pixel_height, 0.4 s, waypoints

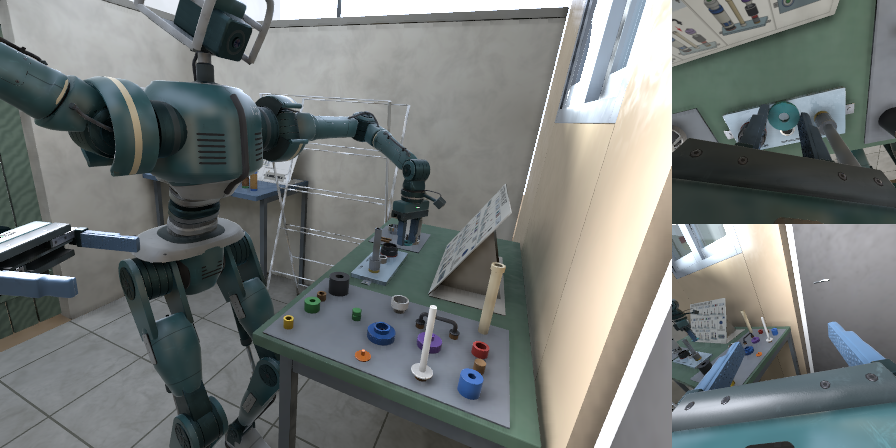R -272 194 379, 100 4 -1, -1 0 -100, 110. L 235 354 960, 0 100 -2, -79 -1 -61, 39. Base. Camera 458, 2 31 95, 100 -7 0

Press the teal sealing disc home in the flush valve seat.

R100261264 L393236076500500501462 B500500500
